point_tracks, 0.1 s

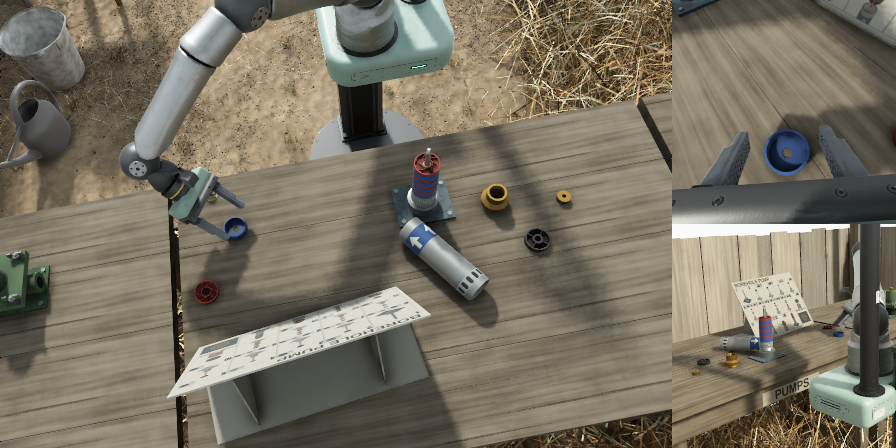R -228 -10 1229, 72 51 47, -35 85 -40, 69. Base. Camera 1124, -8 -45 -89
0: (182.8, 188.4, 1.172)
1: (238.2, 201.3, 1.247)
2: (220.8, 236.4, 1.211)
base: (0.000, 0.000, 0.000)

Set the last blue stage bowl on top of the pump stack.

0: (183.7, 189.7, 1.177)
1: (238.8, 202.5, 1.252)
2: (221.4, 237.4, 1.216)
